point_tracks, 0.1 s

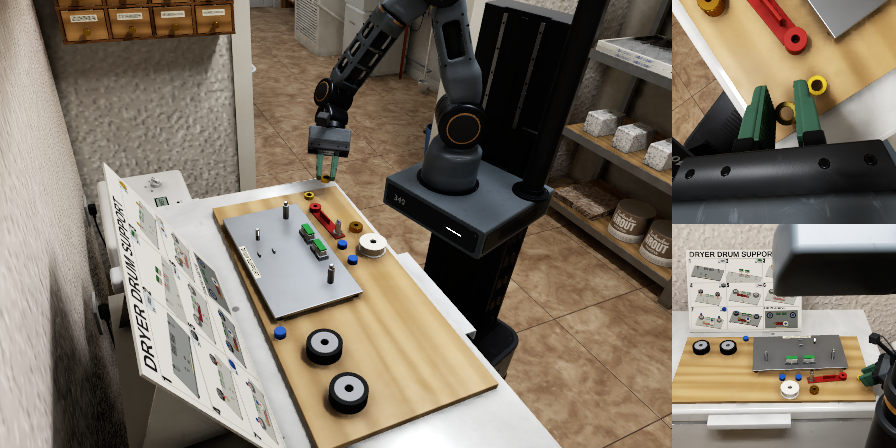R -23 -115 1177, -9 98 -15, -99 -10 -4, 20. Camera 657, 6 -81 -58
0: (329.9, 123.0, 1.196)
1: (333.8, 173.8, 1.178)
2: (316.2, 172.0, 1.177)

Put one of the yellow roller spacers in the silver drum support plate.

0: (330.8, 113.6, 1.151)
1: (324.2, 165.8, 1.135)
2: (310.6, 162.4, 1.136)
